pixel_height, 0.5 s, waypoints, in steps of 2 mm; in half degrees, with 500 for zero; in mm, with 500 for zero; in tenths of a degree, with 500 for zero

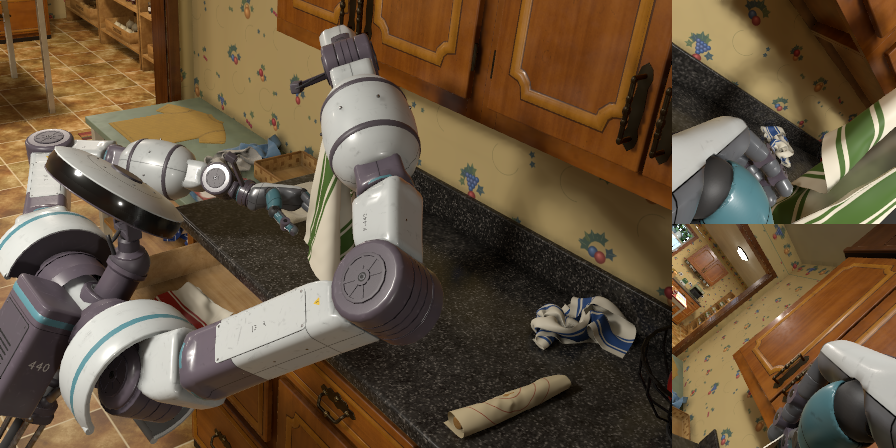R 44 480 1501, 19 74 65, -20 -62 76, 0, tips 14 55 152, 30 59 154, 6 68 156. L -21 851 1561, 44 24 -86, -89 0 -46, 37, tips 21 -29 153, 30 -86 154, 5 -86 154. Base. Camera 1957, 3 47 88, 100 -6 0

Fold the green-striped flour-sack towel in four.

R342076739500500500500t511532485i498480490m501485493 L307233549500500500500t500500500i500500500 B500500500
